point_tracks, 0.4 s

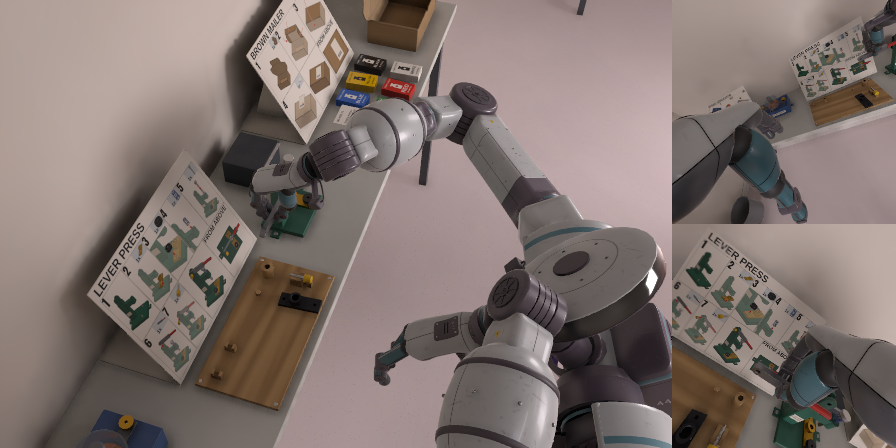R -139 -24 1701, -9 58 81, -95 -31 12, 4, tips 22 46 153, 29 70 154, 6 70 155. L 151 238 1262, 1 65 76, 100 4 -4, 119, tips 21 14 152, 30 -130 154, 6 -130 154. Base. Camera 1460, -1 -65 -76
0: (273.0, 177.6, 1.604)
1: (276.7, 213.9, 1.699)
2: (266.5, 210.6, 1.702)
3: (0.022, 0.046, 0.153)
4: (0.029, 0.070, 0.154)
5: (0.006, 0.070, 0.155)
10: (434.8, 329.3, 1.171)
11: (471.4, 371.5, 1.259)
12: (385.4, 367.6, 1.265)
13: (0.021, 0.014, 0.152)
14: (0.030, -0.130, 0.154)
15: (0.006, -0.130, 0.154)
base: (0.000, 0.000, 0.000)

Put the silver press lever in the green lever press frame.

0: (285.8, 130.8, 1.653)
1: (285.3, 166.8, 1.751)
2: (277.0, 163.9, 1.752)
3: (0.024, 0.068, 0.144)
4: (0.029, 0.056, 0.148)
5: (0.006, 0.061, 0.150)
10: (435.3, 329.0, 1.170)
11: (471.8, 371.4, 1.258)
12: (385.8, 367.5, 1.264)
